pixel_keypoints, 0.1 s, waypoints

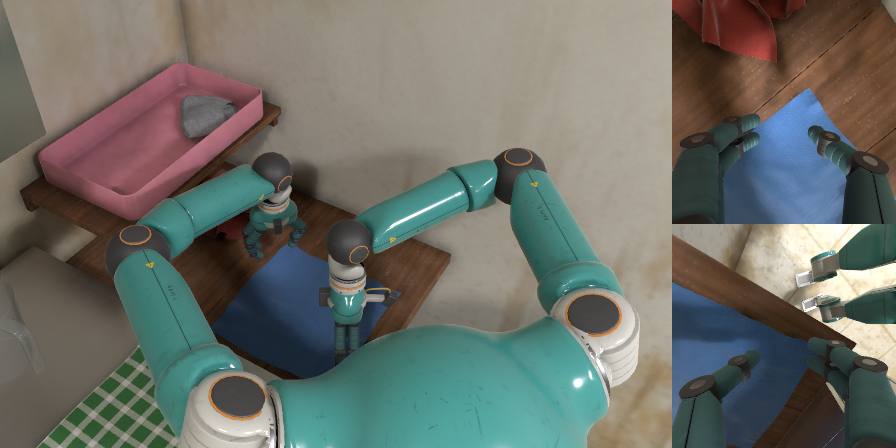R 16 213 1192, -2 79 61, 3 61 -79, 52, tips 0 -35 146, 12 34 147, -12 34 147. L -124 43 1370, -5 56 83, 96 -20 19, 52, tips 0 35 146, 12 -34 146, -12 -34 147. Base. Camera 1848, 2 -73 -68

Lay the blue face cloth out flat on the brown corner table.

R522576522526624523511669526t500500500i500501500m500500500 L420490484436537486407569464t500500500i500500500m500500500 B500500500
